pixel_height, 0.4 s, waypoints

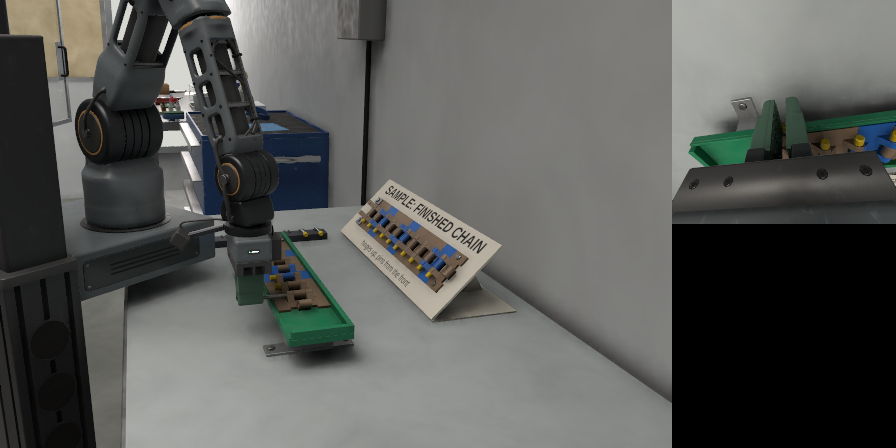R -125 390 897, 0 100 0, -29 0 96, 8. Base. Camera 459, 1 29 96, 100 -2 0

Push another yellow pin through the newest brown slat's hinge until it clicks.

R258293069500500500492 B500500500
